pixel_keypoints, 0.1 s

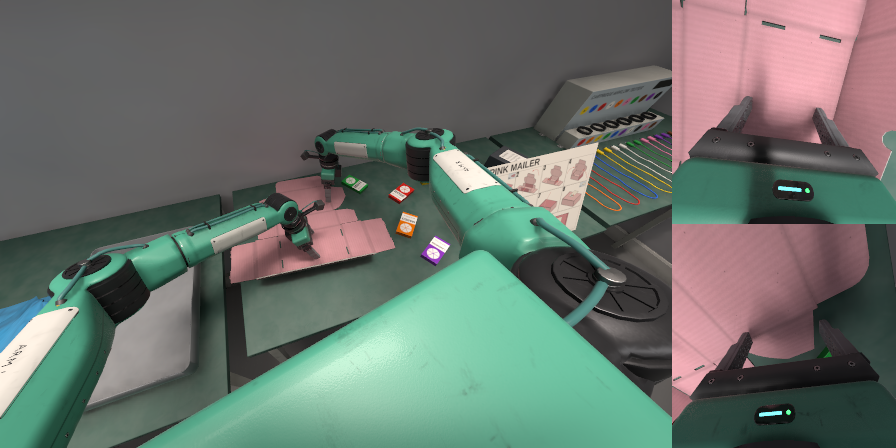R -25 -136 948, 0 65 76, 9 -75 65, 100. L -77 66 798, 33 51 79, 25 76 -60, 90. Base. Head -29 52. Camera 684, 0 -62 -78

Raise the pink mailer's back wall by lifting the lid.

R492414512 L461506513481552512474513511 B500500500
